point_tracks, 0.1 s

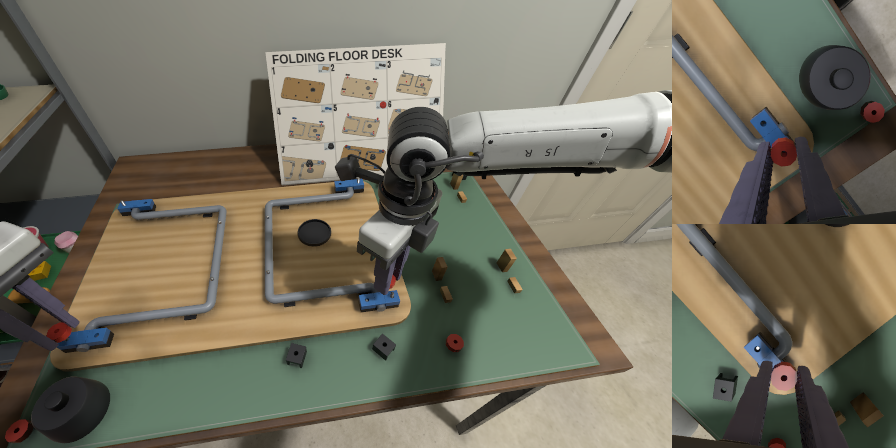R 86 90 527, 0 67 74, 65 -56 51, 25. L -409 156 466, 0 67 74, -35 70 -63, 25. Base. Camera 538, 0 -67 -74
0: (397.5, 230.2, 0.438)
1: (379.1, 286.8, 0.516)
2: (394.5, 269.1, 0.539)
10: (-10.8, 286.5, 0.377)
11: (41.0, 343.8, 0.452)
12: (68.6, 316.0, 0.481)
base: (0.000, 0.000, 0.000)

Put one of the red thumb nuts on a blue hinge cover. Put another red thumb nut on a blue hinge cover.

0: (399.9, 232.4, 0.437)
1: (382.1, 287.5, 0.516)
2: (395.4, 272.0, 0.536)
10: (-12.2, 286.6, 0.380)
11: (41.5, 341.7, 0.456)
12: (65.4, 317.7, 0.481)
